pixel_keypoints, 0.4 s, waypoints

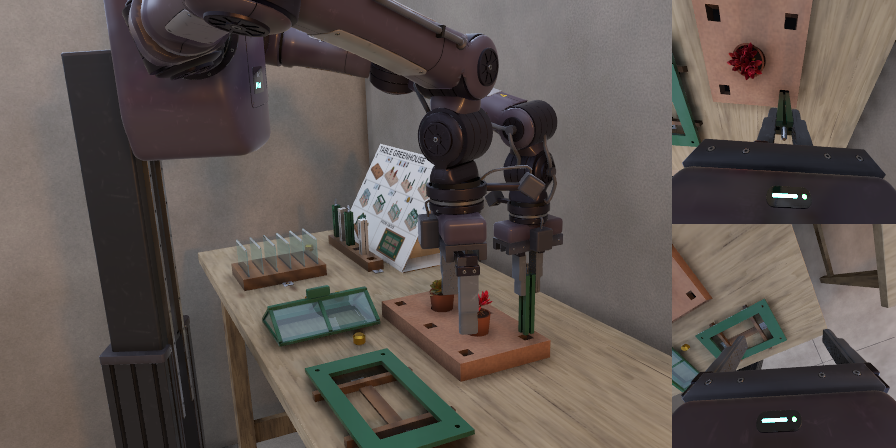R 151 97 775, 7 96 27, 0 27 -96, 110. L 335 109 1099, 7 96 26, 93 -15 33, 20. Base. Camera 1391, -7 -96 -27

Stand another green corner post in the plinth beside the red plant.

R619476500611587500631649500 L690493502693590499683592505 B500500500
